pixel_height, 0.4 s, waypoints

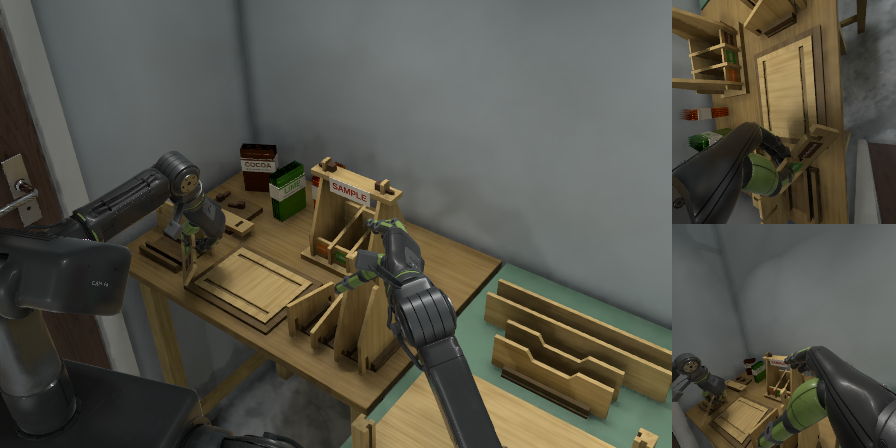R 5 722 877, -61 55 57, 45 -35 82, 96, tips 15 -12 123, 21 106 124, 4 106 125, -13 107 122, -28 104 102. L -333 935 1192, -53 78 32, -84 -51 -16, 3, tips 15 -39 124, 23 -56 125, 6 -56 125, -10 -43 56, -22 -42 51. Base. Camera 1027, -2 60 80, 100 4 0

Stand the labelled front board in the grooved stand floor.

R357255305500500500500 L189234115500500500497t502479491i499510496m500509496r500500500l500500501
